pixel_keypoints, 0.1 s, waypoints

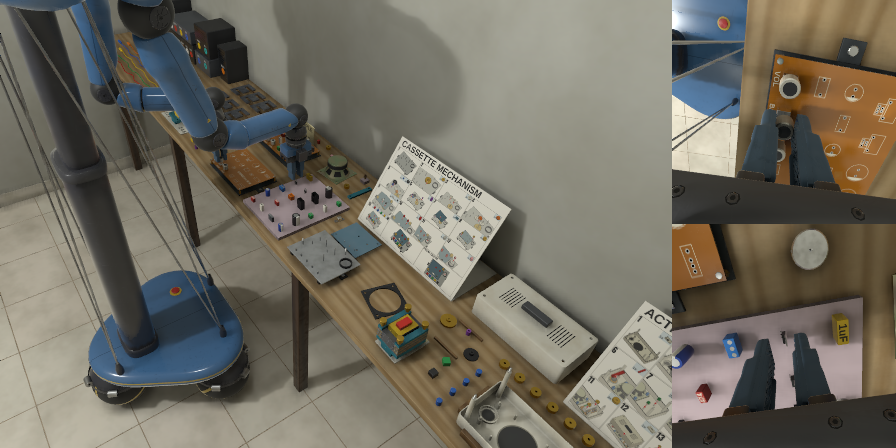R -137 -171 1750, -5 75 66, 81 -36 47, 21. L -407 -236 1807, -5 76 65, 81 -35 47, 17. Base. Camera 1068, 4 -76 -65

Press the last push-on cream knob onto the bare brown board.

R459379500454427500464421500 L381355501387398499382401503 B500500500
